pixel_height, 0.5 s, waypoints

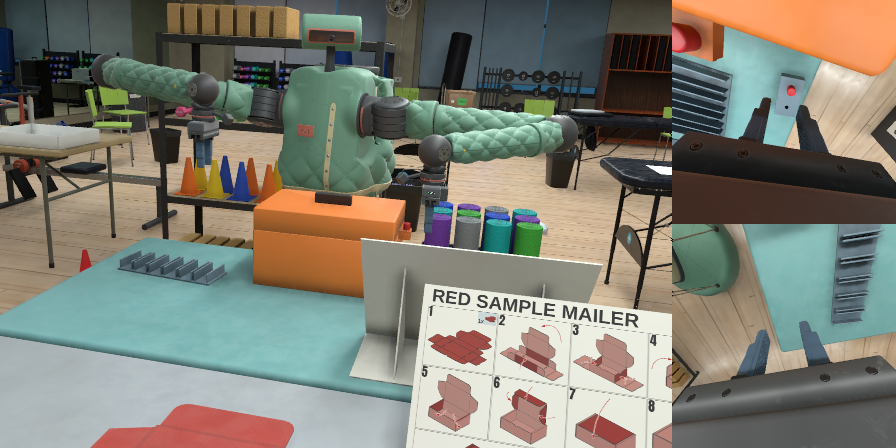R -370 315 1713, 0 100 0, -22 0 -98, 40. L 274 439 1568, 0 100 0, 15 0 99, 34. Camera 586, 1 27 96, 100 -5 0

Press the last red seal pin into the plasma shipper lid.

R204161271500499500500 L429244089500498500500
